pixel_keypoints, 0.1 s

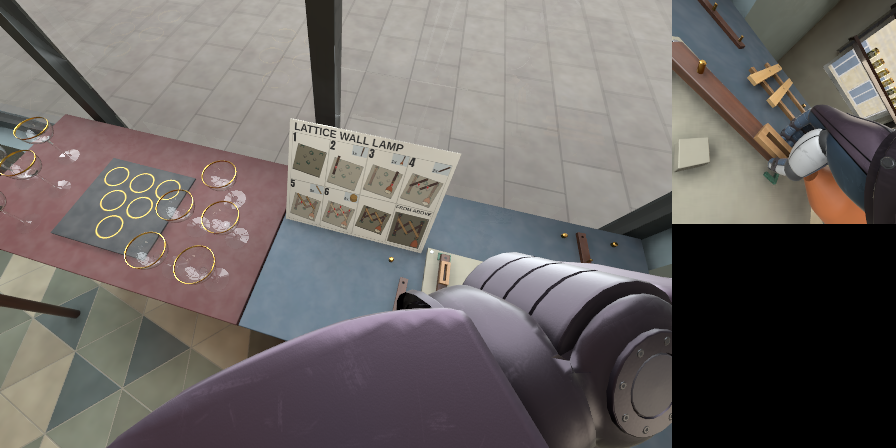R 455 287 635, 10 59 80, 97 14 -22, 19, tips 13 22 104, 17 53 105, 3 53 105, -10 52 102, -24 49 92. Base. Head -22 63. Camera 749, 0 -45 -89

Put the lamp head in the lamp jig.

R720662507686679505697683511t498523492i500487495m500492497r500495498l500501500 B500500500
